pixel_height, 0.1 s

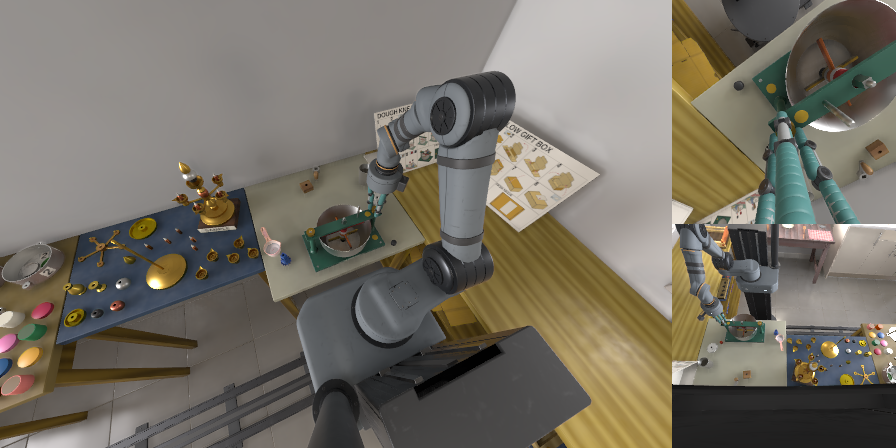R 145 659 479, 0 100 -1, -85 0 -52, 28. Base. Head -22 58. Camera 822, 0 85 53, 100 0 0

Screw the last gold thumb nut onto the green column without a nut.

R375207163500501500513 B500500500 E501499
